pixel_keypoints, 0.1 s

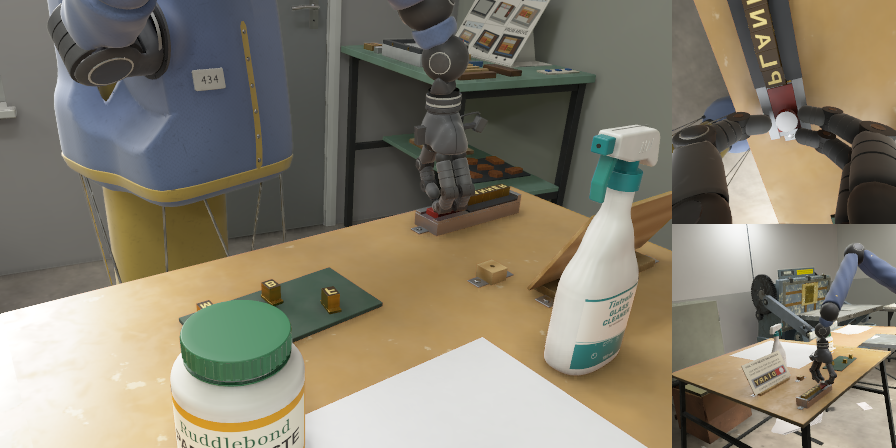R 191 -38 1095, 4 89 46, 27 43 -86, 29, tips 0 -26 159, 15 25 161, -15 25 161. Base. Camera 456, 2 -91 -41

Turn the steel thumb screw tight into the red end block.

R603377500590462499612476502t500501499i500500500m500499500 B500500500
